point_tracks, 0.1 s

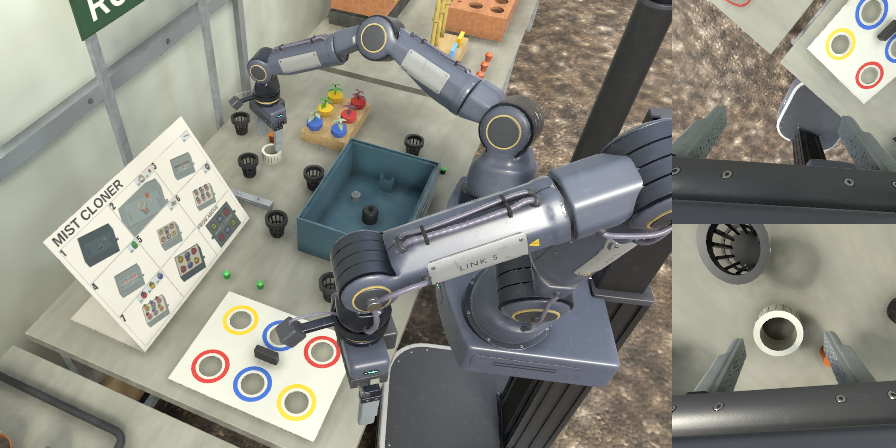R -181 -233 1553, -3 69 72, -60 -59 54, 76. L 25 206 774, -3 69 72, -22 -71 67, 110. Base. Camera 1025, 3 -69 -72
0: (266.0, 100.1, 1.466)
1: (278.2, 146.5, 1.527)
2: (259.1, 128.5, 1.579)
10: (358.6, 324.4, 0.688)
11: (342.5, 334.3, 0.818)
12: (366.0, 419.2, 0.731)
base: (0.000, 0.000, 0.000)

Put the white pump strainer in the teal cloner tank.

0: (266.6, 102.1, 1.469)
1: (278.8, 148.4, 1.530)
2: (259.7, 130.4, 1.582)
10: (358.5, 324.3, 0.688)
11: (342.4, 334.2, 0.818)
12: (365.9, 419.2, 0.731)
